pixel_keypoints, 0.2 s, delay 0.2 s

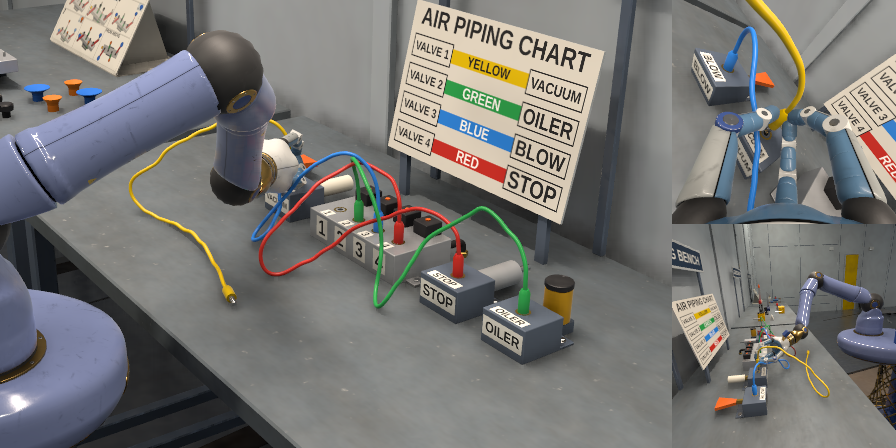R -75 -110 1796, 28 -19 94, 96 -2 -28, 8, tips 0 -14 146, 8 8 143, -2 9 142. Base. Camera 714, 1 -92 -40

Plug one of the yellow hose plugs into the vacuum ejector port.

R434417503448405503467406503t500523487i479484483m516483485 B500500500
